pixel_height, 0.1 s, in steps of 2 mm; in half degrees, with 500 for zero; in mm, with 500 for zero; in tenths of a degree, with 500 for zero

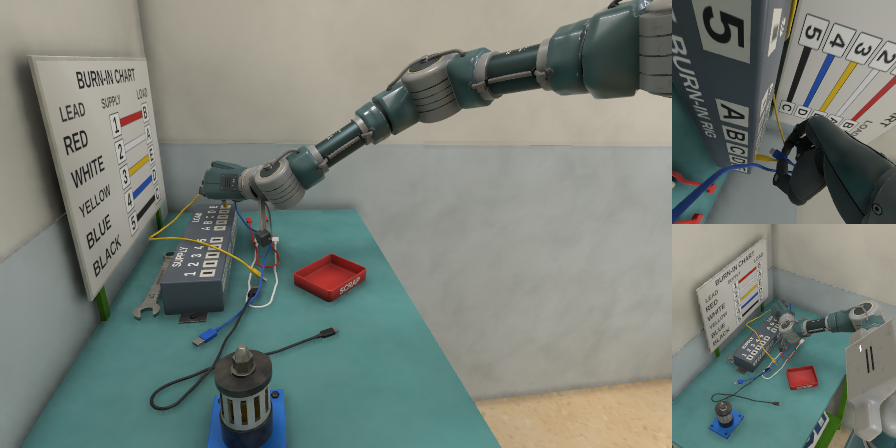R -238 272 808, -23 36 90, -97 -15 -19, 1, tips 19 35 107, 19 56 107, 6 46 62, -11 44 55, -22 42 51. Base. Camera 1194, 2 39 92, 100 -4 0

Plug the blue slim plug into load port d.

R223187466500500500499t501509494i501496498m500500500r500500500l500500501 B500500500
